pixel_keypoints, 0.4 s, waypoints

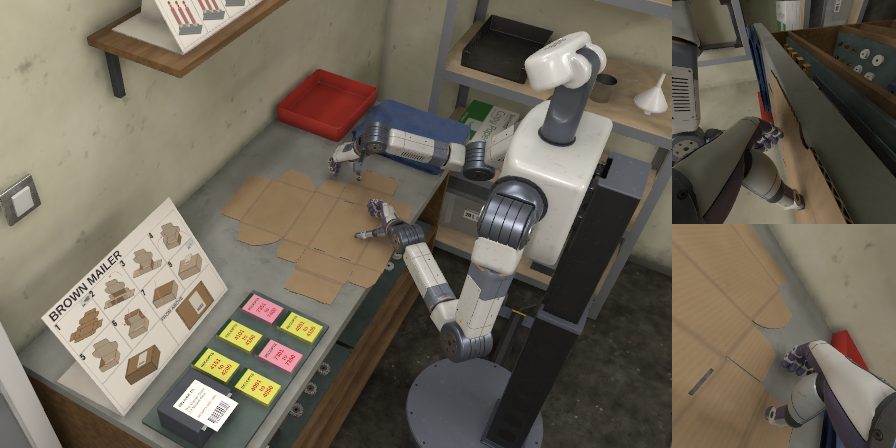R 35 -155 2063, 11 56 82, -91 -27 31, 63, tips 14 8 125, 21 86 125, 4 86 125, -12 87 122, -28 88 109. L 91 0 1928, -78 9 62, -43 65 -63, 90, tips 12 6 124, 18 -99 125, 4 -99 126, -12 -100 122, -28 -100 105. Base. Camera 1346, 5 -72 -69

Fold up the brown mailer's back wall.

R505395504522437502495426504t500500500i500500500m500500500r500500500 L563498505522522506536489504t517499500i513501500m500500500r500500500l500500500 B500500500
